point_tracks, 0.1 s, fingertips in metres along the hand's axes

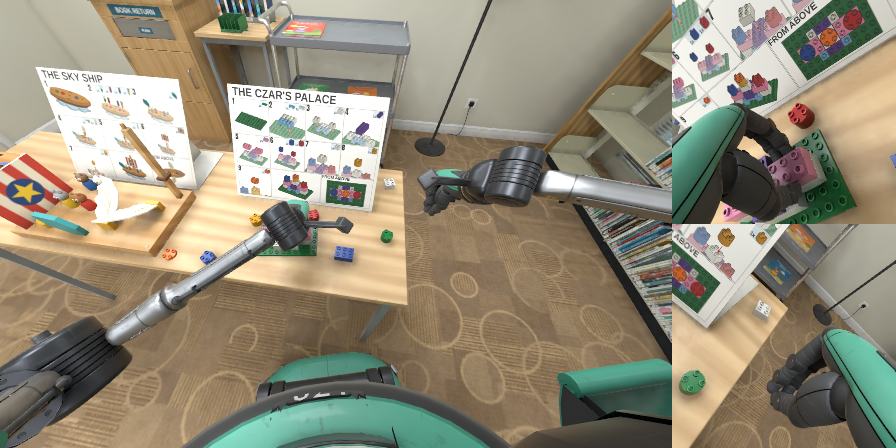R 220 -35 515, -1 58 82, 3 -82 58, 0, tips 15 41 124, 24 50 125, 6 50 125, -10 41 60, -21 40 55. L -89 19 581, -8 53 84, 5 85 -53, 25, tips 13 -26 124, 21 -65 125, 6 -66 124, -10 -43 56, -22 -41 51. Base. Camera 530, 2 -58 -81
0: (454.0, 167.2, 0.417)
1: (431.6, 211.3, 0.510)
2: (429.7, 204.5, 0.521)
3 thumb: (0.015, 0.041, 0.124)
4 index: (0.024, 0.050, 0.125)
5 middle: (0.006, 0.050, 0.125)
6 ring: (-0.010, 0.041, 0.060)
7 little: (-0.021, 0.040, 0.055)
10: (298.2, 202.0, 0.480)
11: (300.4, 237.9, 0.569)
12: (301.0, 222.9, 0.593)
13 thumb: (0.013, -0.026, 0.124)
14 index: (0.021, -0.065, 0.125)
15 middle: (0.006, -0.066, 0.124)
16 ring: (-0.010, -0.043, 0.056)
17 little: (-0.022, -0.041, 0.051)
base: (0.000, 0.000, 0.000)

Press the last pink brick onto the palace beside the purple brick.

0: (453.4, 166.7, 0.419)
1: (431.2, 210.8, 0.511)
2: (429.3, 204.1, 0.523)
3 thumb: (0.014, 0.044, 0.123)
4 index: (0.023, 0.049, 0.125)
5 middle: (0.006, 0.048, 0.124)
6 ring: (-0.010, 0.042, 0.060)
10: (298.0, 203.7, 0.486)
11: (300.0, 236.9, 0.578)
12: (300.4, 227.0, 0.595)
13 thumb: (0.020, -0.068, 0.105)
14 index: (0.020, -0.042, 0.117)
15 middle: (0.005, -0.047, 0.116)
17 little: (-0.021, -0.041, 0.052)
